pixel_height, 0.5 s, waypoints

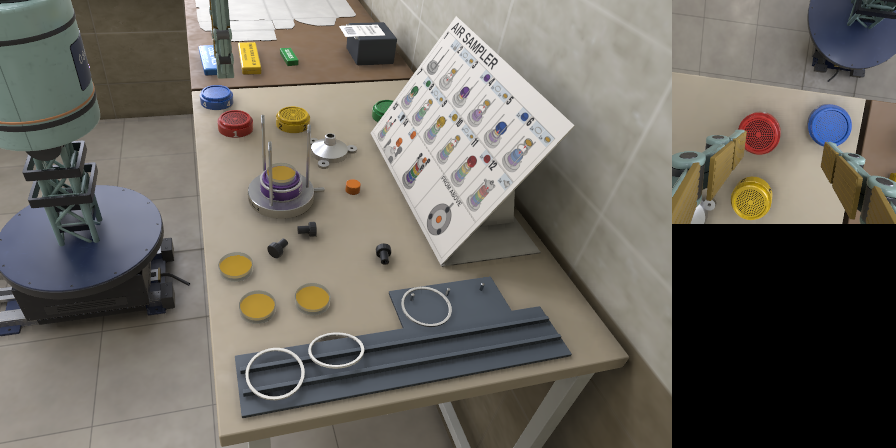R -207 485 1061, 1 100 -2, -24 2 97, 94. Base. Camera 632, 4 66 75, 100 -7 0

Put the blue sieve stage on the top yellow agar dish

R214073074503499501500 B499500500
